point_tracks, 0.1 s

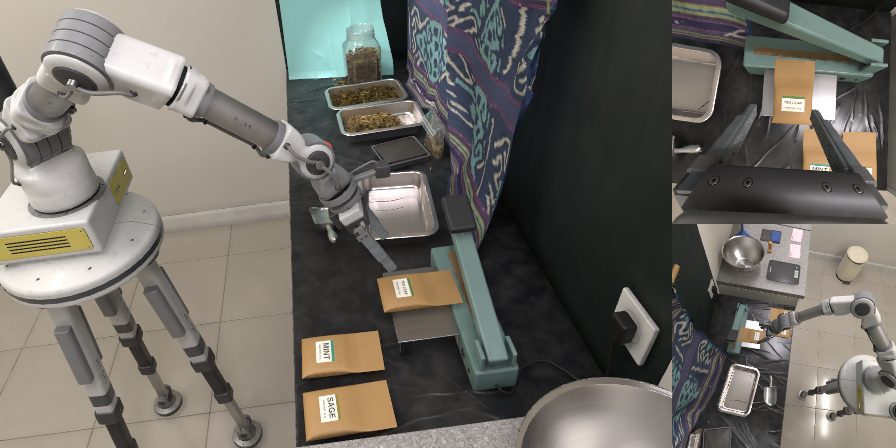R 93 46 942, 55 63 55, 7 62 -78, 80. Camera 798, -10 -77 -63
0: (350.8, 205.8, 0.876)
1: (381.1, 230.7, 0.981)
2: (388.9, 266.0, 0.903)

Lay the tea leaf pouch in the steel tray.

0: (359.0, 219.1, 0.875)
1: (386.8, 242.9, 0.982)
2: (396.1, 279.1, 0.904)
